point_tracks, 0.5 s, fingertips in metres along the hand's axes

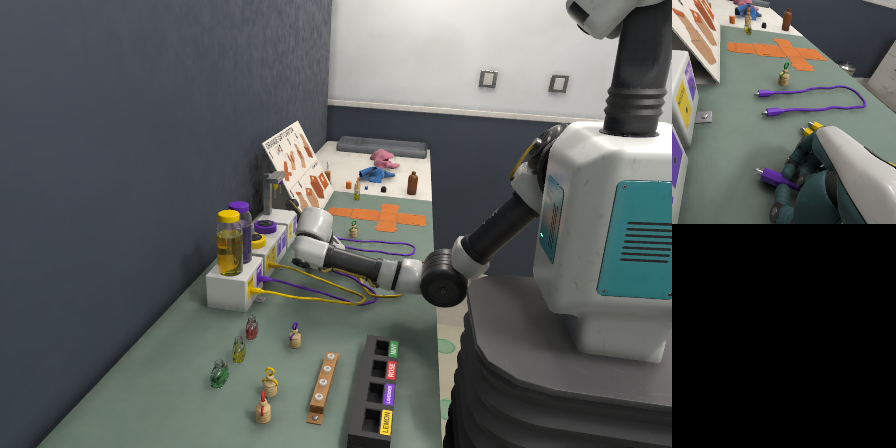R -49 111 1276, -33 73 60, 70 -23 67, 0, tips 18 35 106, 19 55 107, 7 44 67, -10 41 59, -21 40 54. Base. Camera 573, 5 -93 -37
0: (331.4, 232.4, 1.204)
1: (313.8, 265.8, 1.269)
2: (319.3, 263.6, 1.282)
3 thumb: (0.018, 0.035, 0.106)
4 index: (0.019, 0.055, 0.107)
5 middle: (0.007, 0.044, 0.067)
6 ring: (-0.010, 0.041, 0.059)
7 little: (-0.021, 0.040, 0.054)
base: (0.000, 0.000, 0.000)

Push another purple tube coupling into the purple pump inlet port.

0: (335.0, 218.1, 1.192)
1: (311.0, 251.3, 1.249)
2: (315.7, 249.4, 1.264)
3 thumb: (0.019, 0.046, 0.100)
4 index: (0.021, 0.044, 0.102)
5 middle: (0.007, 0.045, 0.064)
6 ring: (-0.010, 0.043, 0.057)
7 little: (-0.021, 0.041, 0.052)
